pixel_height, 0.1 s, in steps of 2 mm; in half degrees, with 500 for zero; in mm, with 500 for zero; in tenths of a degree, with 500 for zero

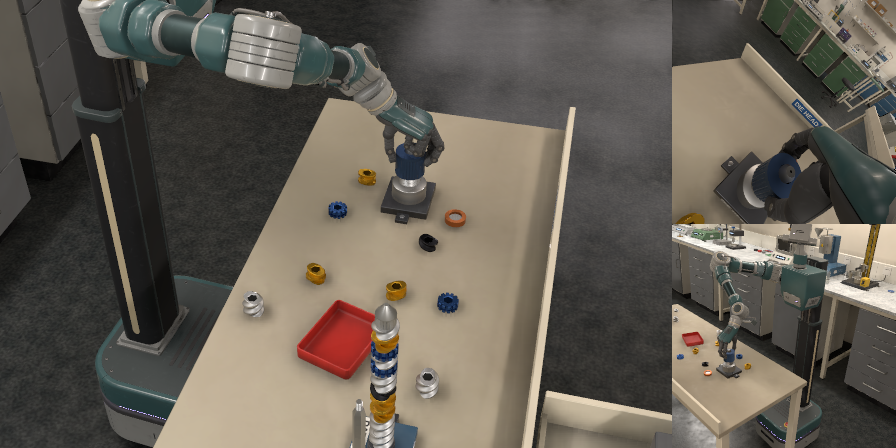R 130 1032 1407, 0 100 0, 100 0 -5, 48, tips 16 15 124, 23 78 126, 6 77 125, -10 43 56, -22 42 51. Base. Camera 1919, -1 65 76, 100 1 0

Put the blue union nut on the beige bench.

R410154446500476499485t500518497i499491499m500490498r500499500l500500500 B500500500
